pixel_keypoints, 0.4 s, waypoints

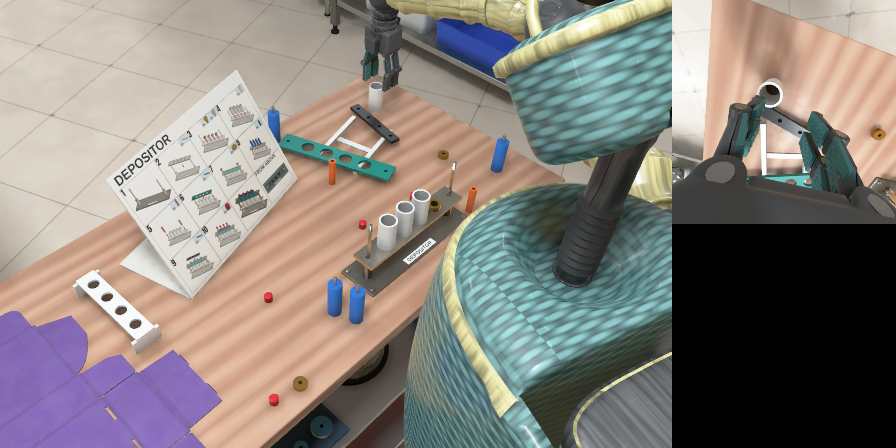R 115 -381 1734, -1 70 71, 71 51 -49, 56. Base. Camera 1106, 2 -69 -72

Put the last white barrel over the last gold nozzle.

R543212517529265516551281517 B500500500
